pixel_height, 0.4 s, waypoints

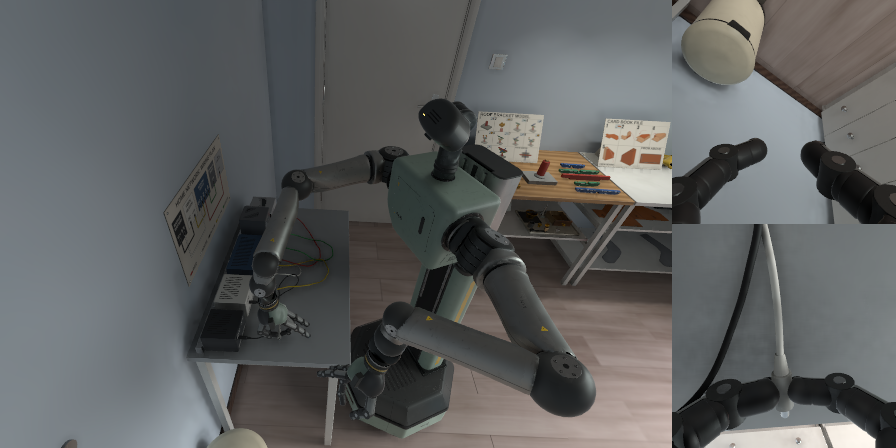R -137 990 629, 17 98 -9, 98 -16 15, 4, tips 0 -12 128, 23 92 138, 0 10 130, -23 92 138. L 75 878 366, -35 90 -26, 61 1 -79, 22, tips 0 20 145, 23 -102 129, 0 -19 146, -23 -102 129. Base. Camera 1016, 3 63 78, 100 -5 0

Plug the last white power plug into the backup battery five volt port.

R278331042491532488496t500519486i500491505m500470475r500488507 L348405139499500501501t500500500i500500500m500501500r500500500 B500500500
